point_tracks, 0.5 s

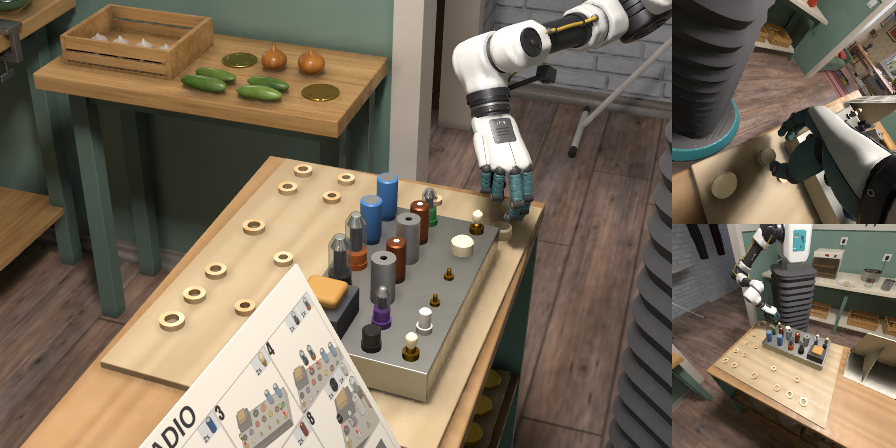R 262 -31 1561, 0 85 53, 26 51 -82, 41, tips 15 19 124, 23 75 125, 6 75 125, -10 40 66, -21 39 60. Base. Camera 882, 0 -85 -53
0: (513.4, 132.9, 1.497)
1: (498.1, 193.2, 1.586)
2: (514.0, 213.0, 1.536)
3: (0.015, 0.019, 0.124)
4: (0.023, 0.075, 0.125)
5: (0.006, 0.075, 0.125)
6: (-0.010, 0.040, 0.066)
7: (-0.021, 0.039, 0.060)
base: (0.000, 0.000, 0.000)

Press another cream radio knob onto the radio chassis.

0: (512.0, 140.0, 1.507)
1: (496.8, 199.6, 1.596)
2: (512.7, 219.5, 1.546)
